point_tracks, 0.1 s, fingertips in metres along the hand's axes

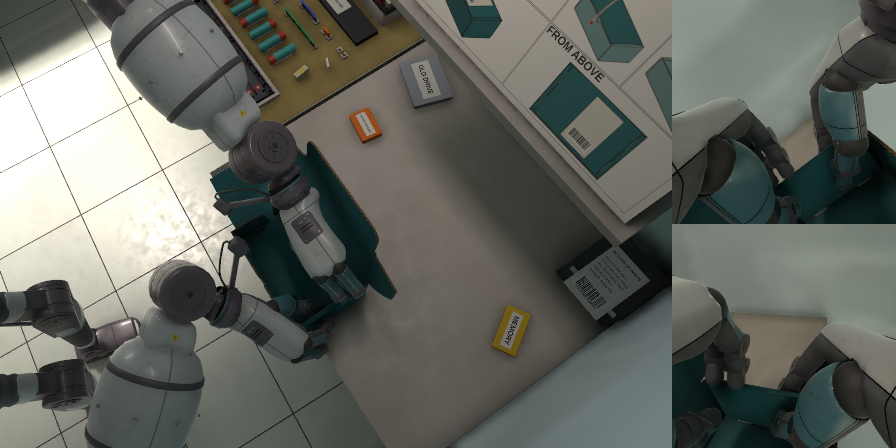R -26 160 895, 54 -5 84, 55 77 -31, 3, tips 22 46 152, 29 70 154, 7 70 154. L 8 96 869, 37 52 77, -45 -62 64, 20, tips 21 -38 153, 30 -79 154, 6 -78 154. Base. Camera 934, -6 -33 -94
0: (275.5, 332.1, 0.794)
1: (316.2, 310.8, 0.898)
2: (323.5, 322.1, 0.891)
3 thumb: (0.022, 0.046, 0.152)
4 index: (0.029, 0.070, 0.154)
5 middle: (0.007, 0.070, 0.154)
10: (310.3, 245.0, 0.777)
11: (334.2, 272.2, 0.882)
12: (345.2, 288.9, 0.856)
13 thumb: (0.021, -0.038, 0.153)
14 index: (0.030, -0.079, 0.154)
15 middle: (0.006, -0.078, 0.154)
base: (0.000, 0.000, 0.000)

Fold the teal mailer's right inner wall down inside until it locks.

0: (276.9, 332.2, 0.795)
1: (317.8, 311.7, 0.899)
2: (324.2, 321.4, 0.892)
3 thumb: (0.025, 0.079, 0.137)
4 index: (0.029, 0.047, 0.143)
5 middle: (0.007, 0.059, 0.148)
10: (310.5, 244.5, 0.773)
11: (334.1, 271.0, 0.878)
12: (344.9, 287.5, 0.854)
13 thumb: (0.022, -0.038, 0.153)
14 index: (0.030, -0.076, 0.154)
